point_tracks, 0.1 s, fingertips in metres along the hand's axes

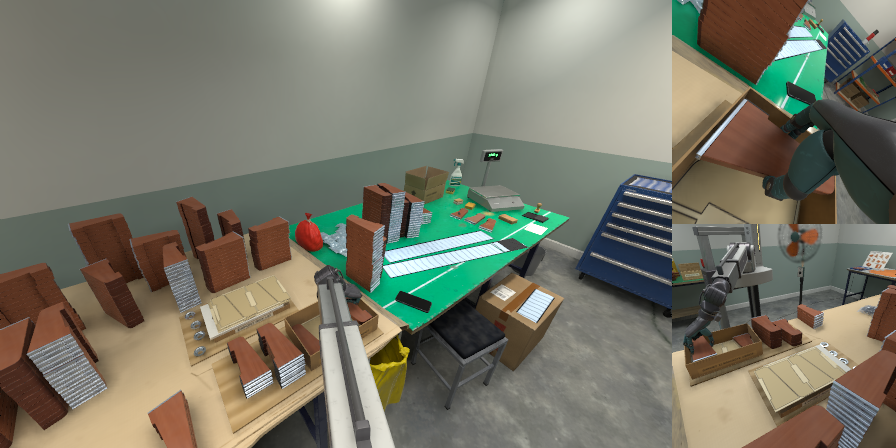R 48 332 1095, -2 88 47, 84 -24 48, 59, tips 14 10 122, 24 85 123, 6 84 123, -8 28 64, -17 31 57. Base. Camera 904, 0 -88 -48
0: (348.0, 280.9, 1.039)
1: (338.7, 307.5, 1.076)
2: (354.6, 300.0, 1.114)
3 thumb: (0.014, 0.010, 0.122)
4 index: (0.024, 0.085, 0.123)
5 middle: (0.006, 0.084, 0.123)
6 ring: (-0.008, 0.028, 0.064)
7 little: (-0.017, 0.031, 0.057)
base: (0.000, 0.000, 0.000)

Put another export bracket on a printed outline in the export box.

0: (348.1, 287.7, 1.054)
1: (340.3, 312.8, 1.096)
2: (353.1, 306.7, 1.127)
3 thumb: (0.017, 0.042, 0.115)
4 index: (0.023, 0.070, 0.123)
5 middle: (0.005, 0.065, 0.119)
6 ring: (-0.008, 0.028, 0.063)
7 little: (-0.016, 0.031, 0.058)
